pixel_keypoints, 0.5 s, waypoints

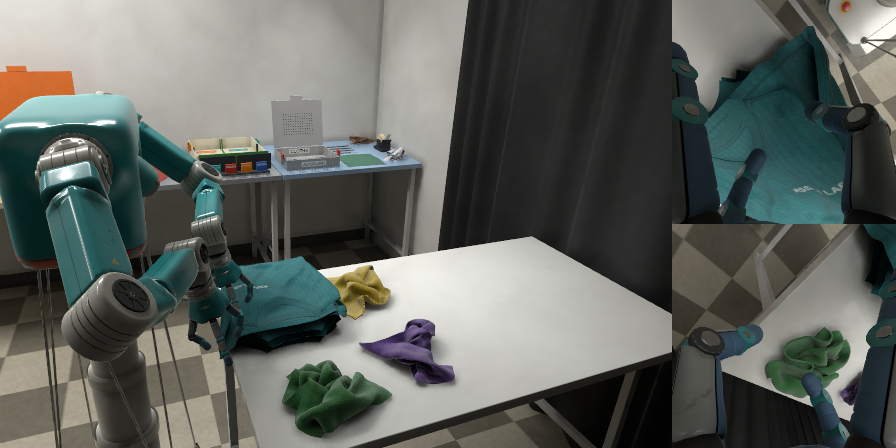R -245 247 1063, 21 86 47, 90 -35 24, 50, tips 0 -32 123, 94 0 110, 0 32 123, -96 0 108. L -262 205 1279, 20 87 45, -91 33 -25, 50, tips 0 32 123, 90 0 114, 0 -32 123, -96 0 108. Base. Camera 1615, 3 -92 -39

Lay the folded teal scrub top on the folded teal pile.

R367604500371678501399660499t500500500i502500498m500500500r500500500 L390582526393644526414630524i504500496m500500500r500500501 B500500500
